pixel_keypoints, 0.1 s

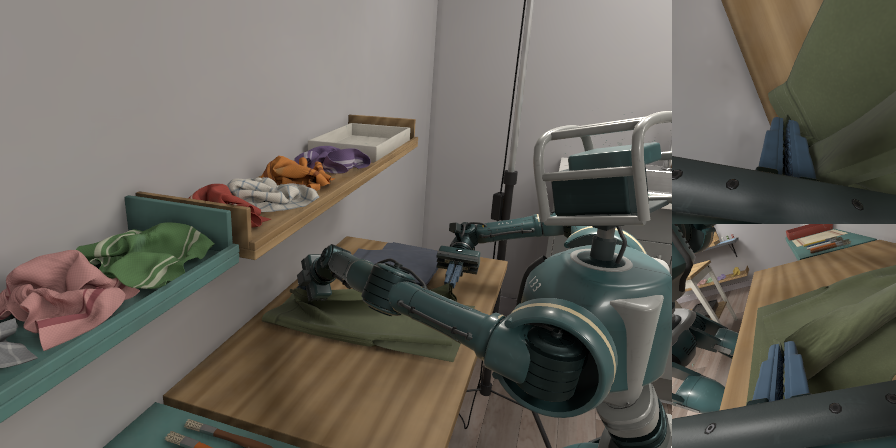R 300 154 1467, -38 58 -72, -92 -14 37, 4. L -93 180 1492, -45 45 77, 20 89 -41, 5. Base. Camera 1509, 1 -94 -33

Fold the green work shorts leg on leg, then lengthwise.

R622544500616586501610584499 L484573500465608498464589501 B500500500
